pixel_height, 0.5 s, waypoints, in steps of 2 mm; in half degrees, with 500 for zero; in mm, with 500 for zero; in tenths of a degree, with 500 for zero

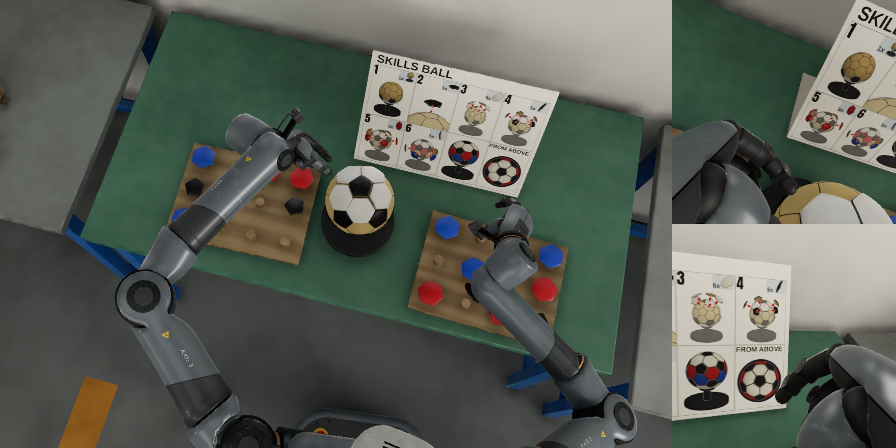R 331 1344 471, -29 91 31, 72 0 69, 41, tips 17 7 124, 27 85 125, 6 44 74, -13 40 67. L -24 1297 580, 73 60 -35, 15 -63 -77, 15, tips 17 -24 124, 25 -68 125, 6 -44 75, -13 -40 66. Base. Camera 2334, 0 95 33, 100 0 0

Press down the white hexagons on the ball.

R490219495500500500499t500501500i500500500m500500500r500500500 L338164519505513520500t500500500i500500500m500500500r500500500 B500500500
